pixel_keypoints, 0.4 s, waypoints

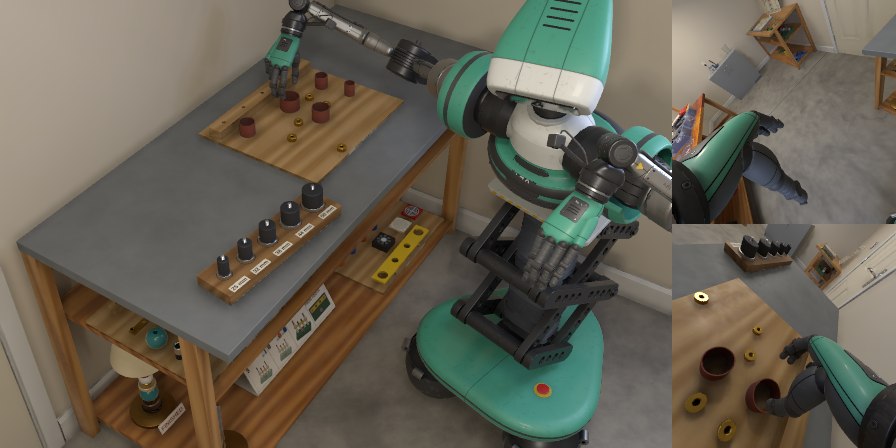R -131 -369 2272, -2 74 67, -44 59 -67, 66, tips 15 6 125, 24 87 126, 6 87 125, -10 40 66, -21 39 59. L 373 64 1471, -1 74 67, 73 -46 51, 96, tips 15 12 123, 21 -106 124, 4 -106 125, -13 -107 122, -28 -104 102. Base. Camera 1337, 1 -74 -67

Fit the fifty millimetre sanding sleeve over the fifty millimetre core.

R452238512459285510445306513t500500500i500500500m500500500r500500500l500500500 L724476500 B500500500
